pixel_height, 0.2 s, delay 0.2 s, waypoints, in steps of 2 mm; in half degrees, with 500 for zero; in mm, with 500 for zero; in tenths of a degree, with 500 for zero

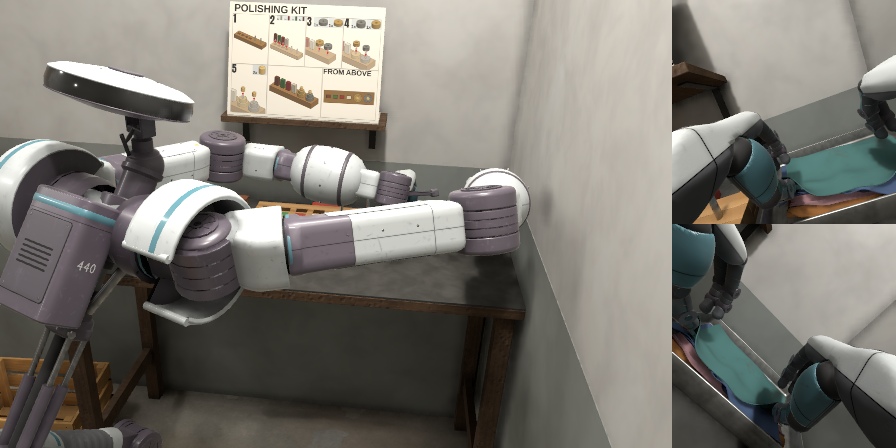R 420 710 1613, 24 85 47, 0 -48 88, 25, tips 21 35 153, 30 80 155, 5 81 154. L 233 708 1644, 26 84 47, 2 48 -88, 25, tips 22 -35 153, 30 -81 154, 6 -80 155. Base. Camera 1582, 1 43 91, 100 -3 0

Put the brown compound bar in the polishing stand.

R479212441502500501501t500500500i500501500m501501500 L411205441502500500501t500500500i500499500m500499500 B500500500
